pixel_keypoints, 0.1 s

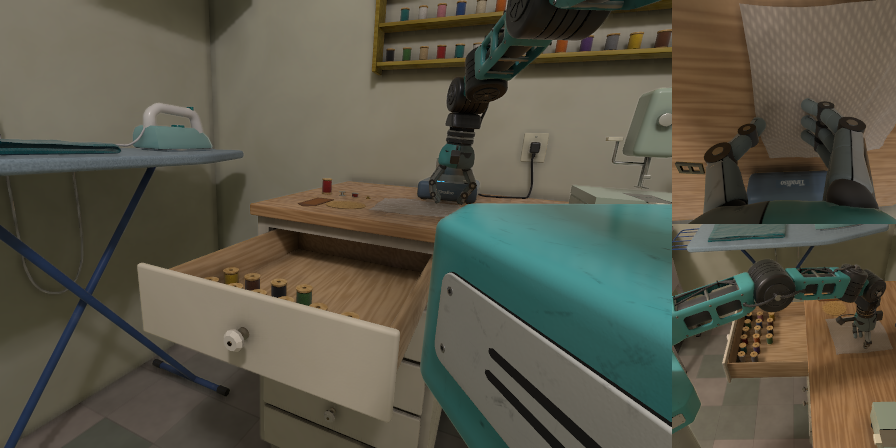R 268 -64 812, -8 94 33, -95 -17 27, 37, tips 0 -27 121, 19 24 123, 0 24 123, -19 24 123. Camera 936, 4 -97 -24

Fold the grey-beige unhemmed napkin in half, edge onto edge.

R620383506623462506596456509t500499500i500502500m500502500r500502500
